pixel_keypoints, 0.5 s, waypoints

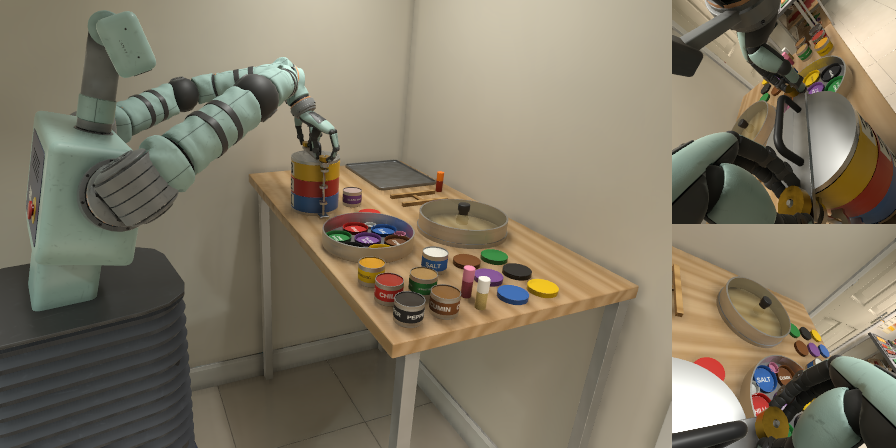R -30 -172 1285, -1 92 38, 86 21 -47, 21, tips 12 23 104, 20 57 105, 5 57 105. L -81 -230 1422, -1 93 38, -76 -25 60, 21, tips 13 -22 104, 20 -55 105, 5 -57 105. Base. Camera 503, 3 -92 -38

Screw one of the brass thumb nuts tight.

R487326501483397498492399503t505513497i499493498m500494498 L470312501467376497474378504t499486496i499505499m500507498 B500500500
